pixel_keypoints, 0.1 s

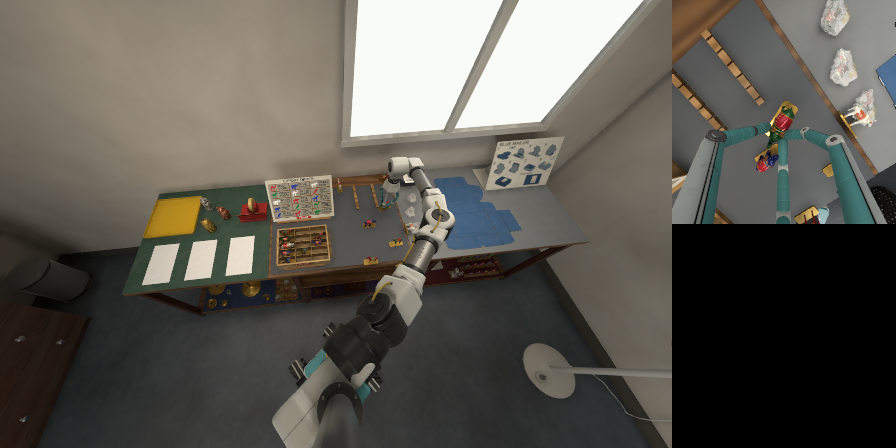R 278 -106 1253, 0 52 85, 49 74 -46, 15, tips 0 -29 203, 5 3 200, -6 2 199. Base. Head -44 58. Camera 1140, 0 -52 -85

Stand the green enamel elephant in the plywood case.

R547453470541472469544475476t500509498i496493498m502497499 B500500500 E501500
